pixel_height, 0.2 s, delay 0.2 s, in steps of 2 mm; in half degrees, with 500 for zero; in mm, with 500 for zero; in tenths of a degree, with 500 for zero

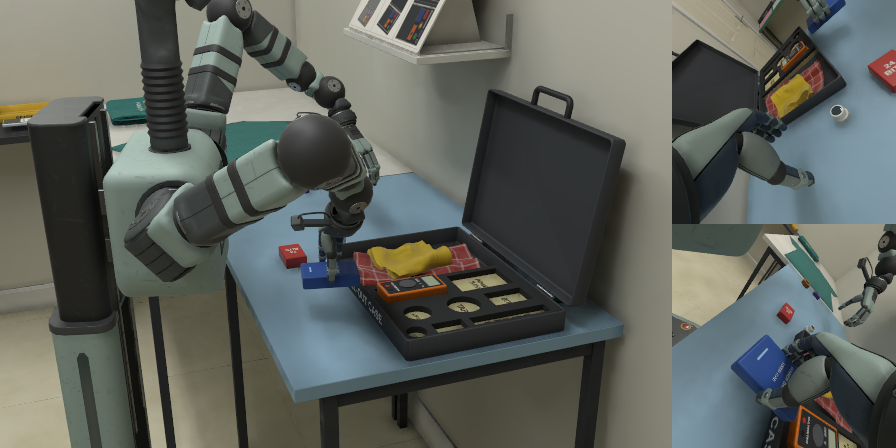R -28 595 1289, -7 100 -1, -17 0 99, 59, tips 13 6 105, 17 78 107, 3 77 105, -10 76 102. L 26 560 1669, 0 100 -1, -61 1 79, 66, tips 13 0 105, 17 -79 105, 3 -79 105, -11 -79 102. Base. Camera 1484, -1 37 93, 100 2 0

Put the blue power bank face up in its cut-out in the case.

R363264445500491500485t499526496i500491501m501488499r501494500 L353179462500500500499t500500500i500500500m500500501r500500500 B500500500
